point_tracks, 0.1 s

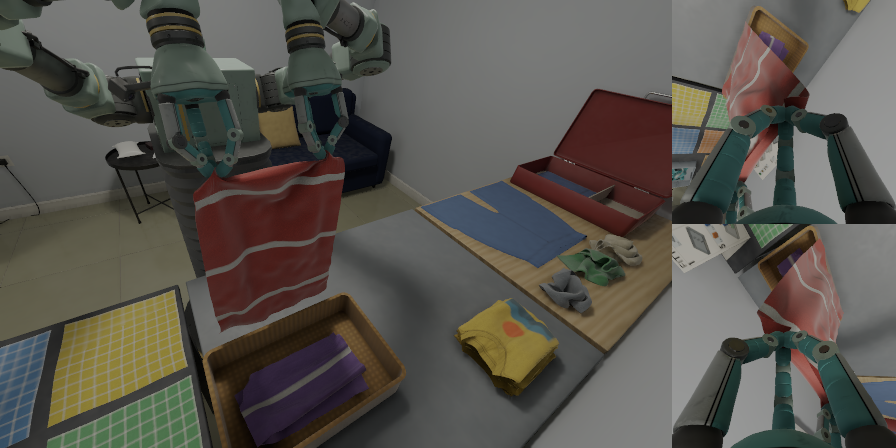R -176 -80 399, 14 94 31, 47 -33 82, 0, tips 0 -6 145, 3 3 147, -11 5 146. L -24 -128 483, 14 94 30, 99 -14 -1, 0, tips 0 8 146, 5 -1 147, -9 -3 147. Base. Camera 1492, 8 -79 -61
0: (186.3, 73.9, 0.363)
1: (205.6, 168.1, 0.391)
2: (217.3, 165.7, 0.408)
3: (0.000, -0.006, 0.145)
4: (0.003, 0.003, 0.147)
5: (-0.011, 0.005, 0.146)
10: (309.3, 71.9, 0.447)
11: (326.8, 147.9, 0.483)
12: (315.3, 149.6, 0.484)
13: (0.000, 0.008, 0.146)
14: (0.005, -0.001, 0.147)
15: (-0.009, -0.003, 0.147)
base: (0.000, 0.000, 0.000)

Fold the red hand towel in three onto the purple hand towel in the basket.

0: (186.4, 77.2, 0.346)
1: (193.0, 178.1, 0.353)
2: (230.4, 170.6, 0.403)
3: (0.000, 0.021, 0.125)
4: (-0.030, -0.018, 0.111)
5: (0.025, -0.015, 0.114)
10: (315.0, 74.3, 0.430)
11: (346.4, 150.7, 0.462)
12: (308.8, 156.7, 0.464)
13: (0.000, -0.020, 0.126)
14: (-0.032, 0.018, 0.111)
15: (0.028, 0.016, 0.112)
